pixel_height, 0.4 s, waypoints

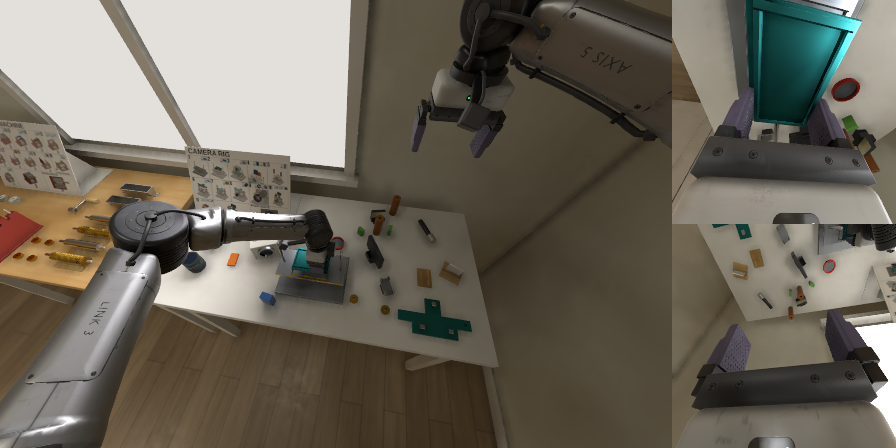R 193 229 349, 0 100 0, -99 0 16, 94. L -51 643 341, 0 100 0, 17 0 99, 66. Base. Camera 776, 0 80 60, 100 0 0

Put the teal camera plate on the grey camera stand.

R445142548500500500500 L319260121500500500490
